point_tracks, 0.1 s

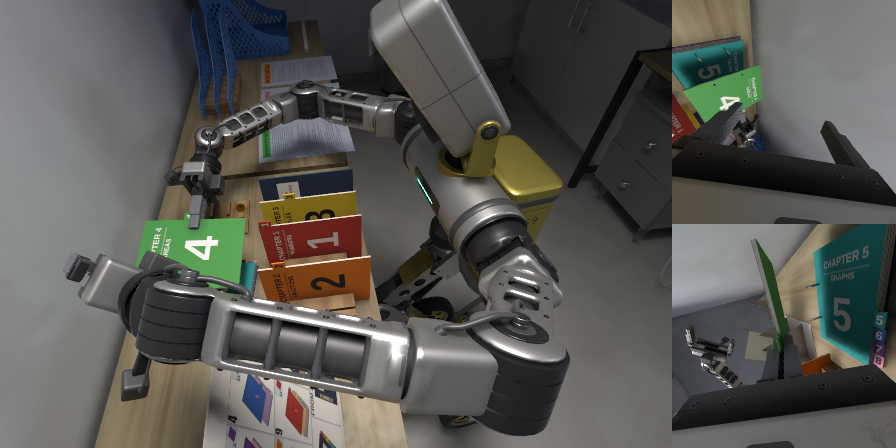R -289 2 795, 1 90 -44, 5 44 90, 3. L -270 72 493, -65 -5 76, -67 -43 -60, 110. Base. Camera 728, -5 -68 -74
0: (202.7, 174.9, 0.848)
1: (192.5, 221.5, 0.785)
2: (196.8, 226.5, 0.806)
10: (150.8, 298.1, 0.402)
11: (68.8, 260.2, 0.454)
12: (171.3, 295.2, 0.533)
base: (0.000, 0.000, 0.000)

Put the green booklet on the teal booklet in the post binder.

0: (205.6, 191.7, 0.878)
1: (195.0, 236.6, 0.810)
2: (198.5, 240.9, 0.828)
10: (150.4, 298.3, 0.402)
11: (68.7, 260.1, 0.454)
12: (171.2, 295.3, 0.532)
